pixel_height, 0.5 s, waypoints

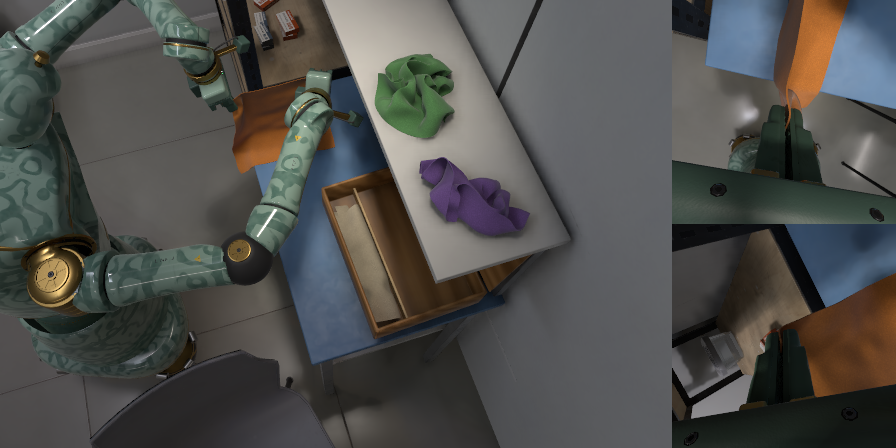R -27 988 755, 11 58 80, -9 81 -58, 2. L -224 977 697, 20 98 7, 30 0 -95, 2. Base. Camera 1144, 0 92 40, 100 0 0

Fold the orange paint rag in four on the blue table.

R320084125490497501499 L230102137500500500498 B500500500
